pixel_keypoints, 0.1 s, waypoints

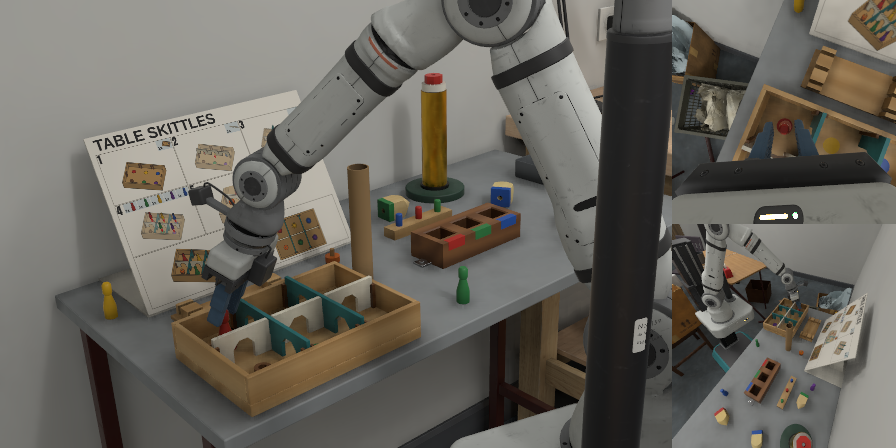R -157 120 1216, -31 81 50, 42 -36 84, 30. Camera 641, -5 -92 -38

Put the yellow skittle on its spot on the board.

R408510495376624496395601496
